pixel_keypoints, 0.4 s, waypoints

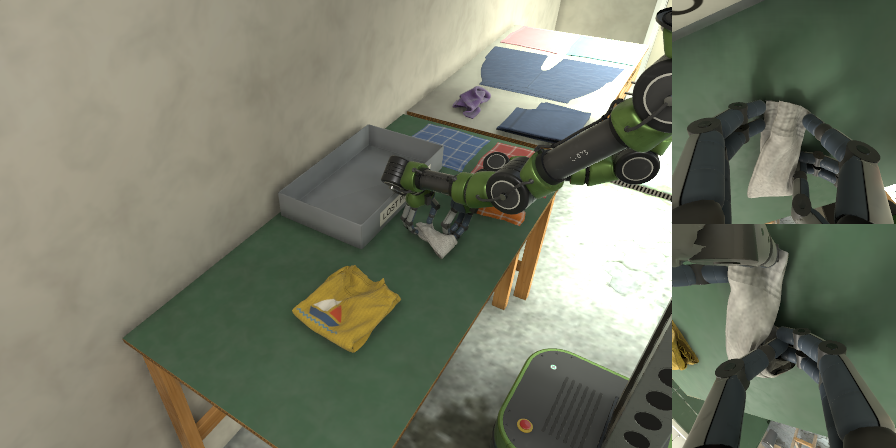R 329 36 1519, -33 86 38, 77 1 64, 0, tips 0 -4 144, 12 1 146, -12 2 144. L 255 0 1555, 13 74 66, 86 -41 29, 40, tips 0 30 145, 12 -28 147, -12 -28 147. Base. Camera 1004, -4 -78 -62

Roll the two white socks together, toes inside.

R628464501609518501613518501t500508496i500493497m500496498 L583447493593486494574501492t500500500i500500501m500500500
